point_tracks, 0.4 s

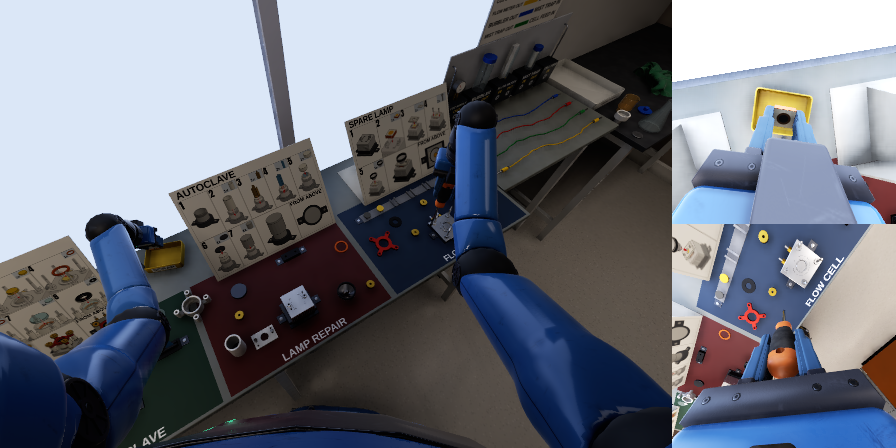R 281 -82 835, 0 57 82, 96 24 -16, 32. L -539 57 950, -8 20 98, 98 -16 12, 29. Base. Camera 910, 0 -57 -82
0: (458.5, 157.1, 0.736)
1: (433.8, 189.2, 0.839)
2: (454.0, 193.7, 0.830)
10: (129.7, 235.9, 0.833)
11: (160.4, 240.9, 0.953)
12: (142.9, 243.8, 0.947)
base: (0.000, 0.000, 0.000)

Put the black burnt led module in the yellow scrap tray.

0: (458.6, 157.0, 0.736)
1: (439.9, 190.4, 0.836)
2: (447.8, 192.2, 0.833)
10: (134.4, 239.7, 0.850)
11: (163.4, 245.7, 0.969)
12: (147.5, 248.5, 0.964)
